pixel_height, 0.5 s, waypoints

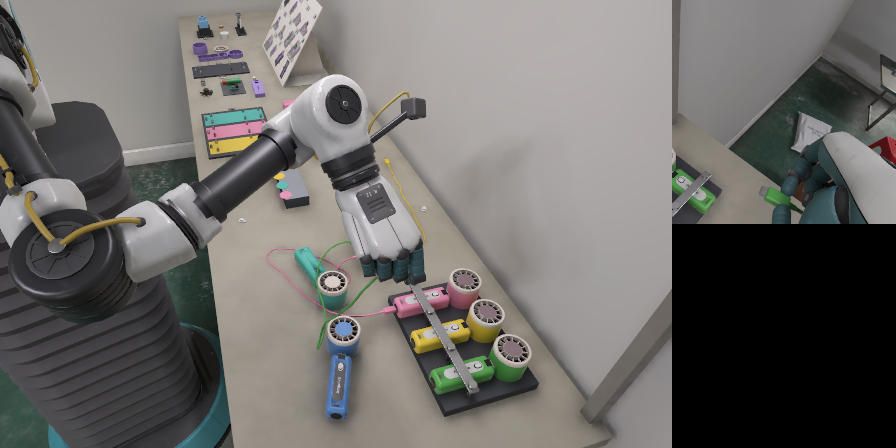R 89 440 408, 18 98 7, 42 -1 -91, 2, tips 18 34 106, 18 57 108, 6 45 64, -11 43 56, -22 42 51. Base. Camera 729, 1 66 75, 100 -1 0

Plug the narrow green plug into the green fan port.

R398288280496505503498t500503499i501496498m500500500r500500500l501499501 B500500500
